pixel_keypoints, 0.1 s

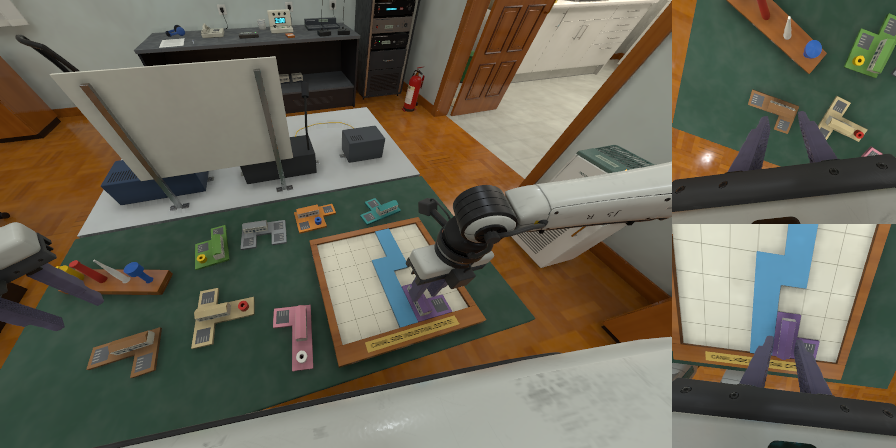R 195 151 498, 0 63 77, 97 -19 16, 34. L -452 147 387, 0 63 78, 68 -57 46, 46. Base. Camera 1341, 0 -63 -77

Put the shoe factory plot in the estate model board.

R594558465562604470590594473 L157580501
